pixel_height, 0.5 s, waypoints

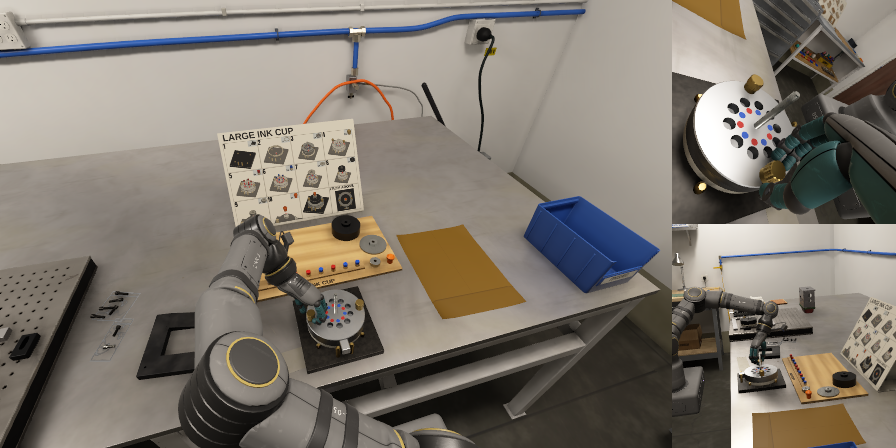R -56 588 392, 0 100 0, 85 0 -53, 24, tips 13 22 104, 20 58 106, 5 57 105. Base. Camera 660, 0 65 76, 100 0 0

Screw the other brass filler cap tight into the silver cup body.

R310314073501374500501t500499499i500500500m500500500 B500500500
